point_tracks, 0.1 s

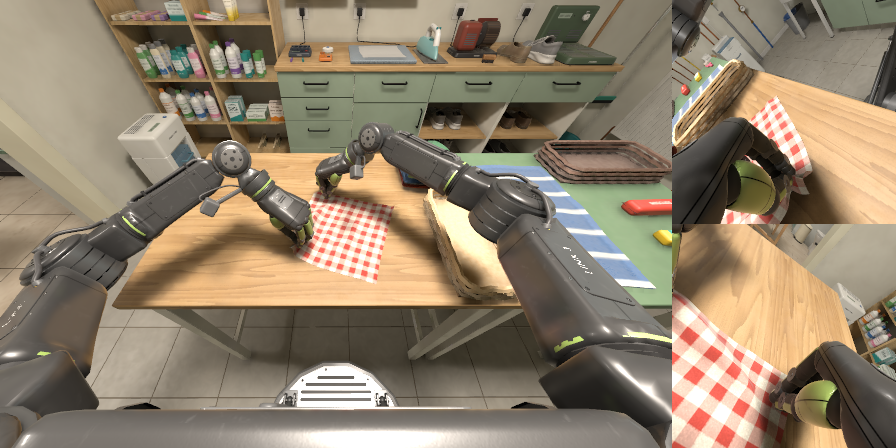R -21 -88 666, -5 62 78, -95 -26 15, 0, tips 14 50 124, 22 53 126, 4 51 125, -13 47 121, -27 49 109. L -95 41 537, 7 65 75, -92 -25 30, 0, tips 13 -48 120, 19 -56 126, 4 -53 124, -13 -49 122, -28 -51 109. Base. Head 0 50. Camera 479, 0 -64 -77
0: (328.8, 159.2, 0.572)
1: (331.0, 194.0, 0.664)
2: (324.6, 192.4, 0.667)
3: (0.014, 0.050, 0.124)
4: (0.022, 0.053, 0.126)
5: (0.004, 0.051, 0.125)
6: (-0.013, 0.047, 0.121)
7: (-0.027, 0.049, 0.109)
10: (283.2, 204.4, 0.447)
11: (291.8, 239.1, 0.540)
12: (299.0, 241.4, 0.534)
13: (0.013, -0.048, 0.120)
14: (0.019, -0.056, 0.126)
15: (0.004, -0.053, 0.124)
16: (-0.013, -0.049, 0.122)
17: (-0.028, -0.051, 0.109)
base: (0.000, 0.000, 0.000)
head: (-0.001, 0.872)

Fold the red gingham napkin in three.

0: (329.3, 157.1, 0.566)
1: (331.5, 192.5, 0.658)
2: (325.0, 190.9, 0.661)
3: (0.015, 0.047, 0.125)
4: (0.021, 0.051, 0.125)
5: (0.003, 0.051, 0.125)
6: (-0.013, 0.049, 0.121)
7: (-0.027, 0.050, 0.109)
10: (283.1, 204.5, 0.447)
11: (291.7, 239.2, 0.541)
12: (298.9, 241.4, 0.535)
13: (0.019, -0.071, 0.107)
14: (0.020, -0.035, 0.117)
15: (0.005, -0.046, 0.121)
16: (-0.013, -0.050, 0.122)
